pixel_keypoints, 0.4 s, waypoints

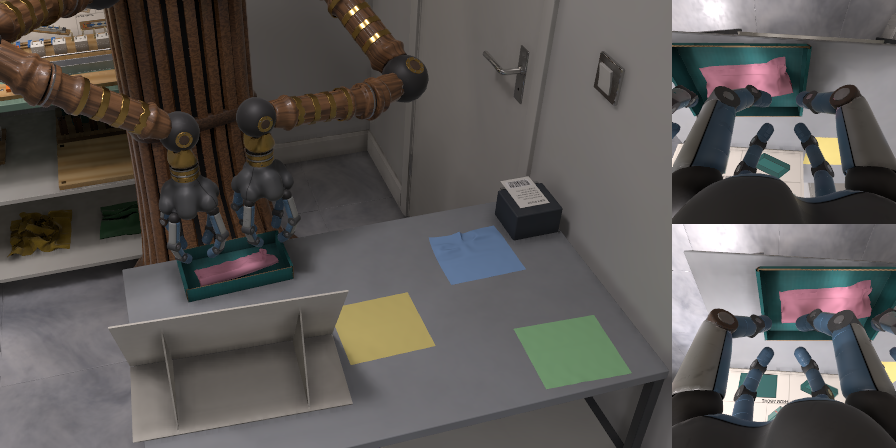R -304 49 1843, 3 83 56, 89 23 -39, 55, tips 0 -37 179, 37 0 178, 0 37 179, -37 0 179. L -154 15 1882, 3 83 56, 44 -52 73, 55, tips 0 37 179, 37 0 179, 0 -37 179, -37 0 179. Base. Camera 1296, -1 -78 -62

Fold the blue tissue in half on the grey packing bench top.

R355462500346525500377538499t500500500i500500500m500500500r500500500 L476418521501479508473500516t500500500i500500500m500500500r500500500 B500500500
